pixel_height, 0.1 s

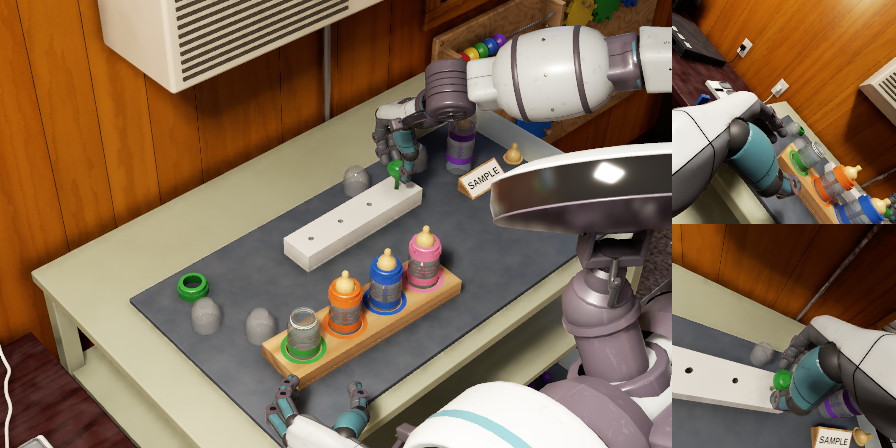R 120 1164 1510, 0 100 0, -46 0 89, 36, tips 22 27 154, 29 84 155, 6 84 155. L -8 1175 988, 4 22 97, 100 0 -4, 69, tips 21 -13 154, 30 -102 154, 6 -103 155. Base. Camera 1269, 1 66 76, 100 -1 0

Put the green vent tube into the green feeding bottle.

R395163104500500500480t500505500i500494500m500494500 L322390093500500500501t500500500i500499500m500500500 B500500500
